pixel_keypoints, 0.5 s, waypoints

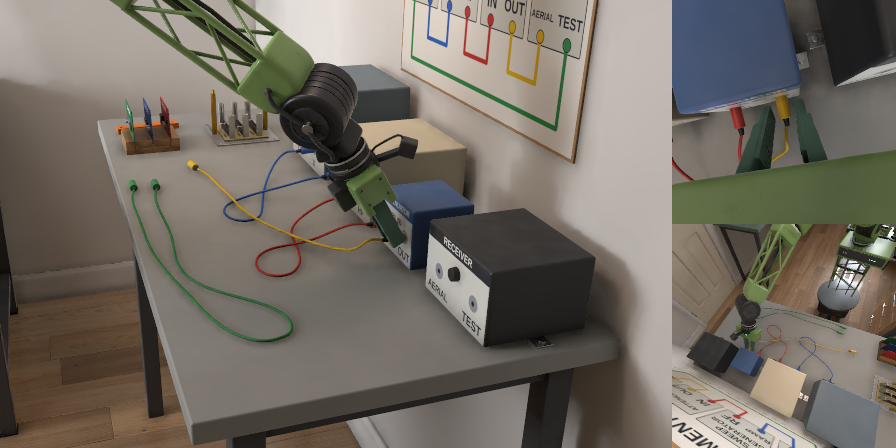R 86 22 1195, 45 73 51, 33 39 -86, 26. Base. Camera 1344, 2 -92 -40

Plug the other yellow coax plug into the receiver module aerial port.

R484379510509461516525477520 B500500500
